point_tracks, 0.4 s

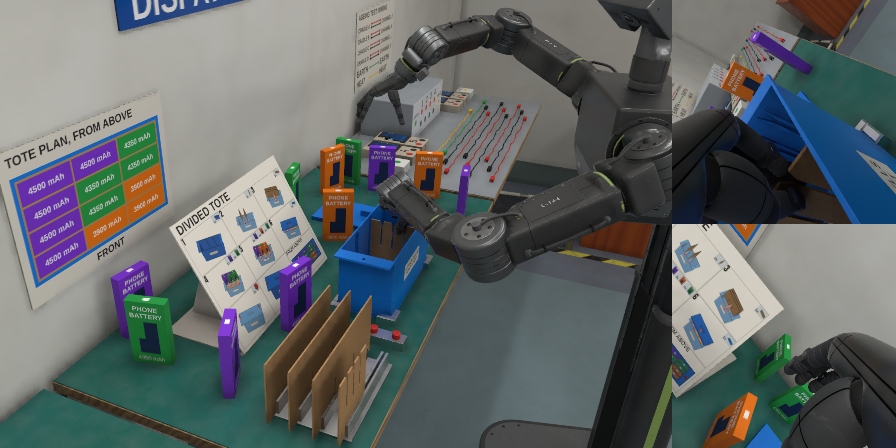R 108 -249 1489, -2 89 46, -99 -8 12, 81, tips 13 -10 103, 18 89 104, 3 90 105, -11 90 102, -24 88 86. L 153 13 1483, -17 73 66, -46 54 -71, 0, tips 13 -35 104, 19 -44 106, 5 -44 105, -8 -33 51, -17 -32 45. Base. Camera 839, 2 -88 -47
0: (382.9, 68.8, 1.433)
1: (401.4, 120.2, 1.483)
2: (359.4, 117.6, 1.495)
3: (0.013, -0.010, 0.103)
4: (0.018, 0.089, 0.104)
5: (0.003, 0.090, 0.105)
6: (-0.011, 0.090, 0.102)
7: (-0.024, 0.088, 0.086)
10: (411.9, 190.1, 1.404)
11: (397.7, 230.9, 1.476)
12: (400.9, 226.4, 1.490)
13: (0.013, -0.035, 0.104)
14: (0.019, -0.044, 0.106)
15: (0.005, -0.044, 0.105)
16: (-0.008, -0.033, 0.051)
17: (-0.017, -0.032, 0.045)
base: (0.000, 0.000, 0.000)

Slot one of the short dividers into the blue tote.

0: (382.9, 68.7, 1.433)
1: (401.4, 120.2, 1.483)
2: (359.4, 117.5, 1.495)
10: (411.7, 193.7, 1.408)
11: (397.4, 234.2, 1.481)
12: (400.6, 229.6, 1.495)
13: (0.016, -0.058, 0.092)
14: (0.016, -0.031, 0.100)
15: (0.004, -0.033, 0.099)
16: (-0.009, -0.034, 0.051)
